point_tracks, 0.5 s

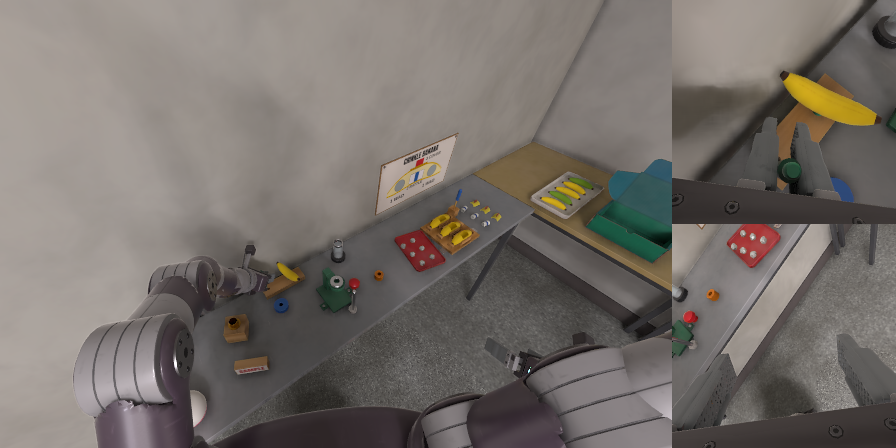R 396 287 654, -10 -2 99, 95 30 10, 94. L -226 175 967, 26 10 96, 92 28 -28, 16. Base. Camera 879, 0 -71 -70
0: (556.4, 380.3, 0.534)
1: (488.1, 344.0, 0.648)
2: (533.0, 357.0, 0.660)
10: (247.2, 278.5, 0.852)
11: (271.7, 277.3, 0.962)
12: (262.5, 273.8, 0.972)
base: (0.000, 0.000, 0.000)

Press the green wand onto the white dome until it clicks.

0: (556.7, 380.7, 0.534)
1: (488.2, 344.3, 0.648)
2: (533.2, 357.2, 0.659)
10: (221.8, 289.6, 0.741)
11: (244.8, 283.7, 0.859)
12: (238.4, 282.8, 0.862)
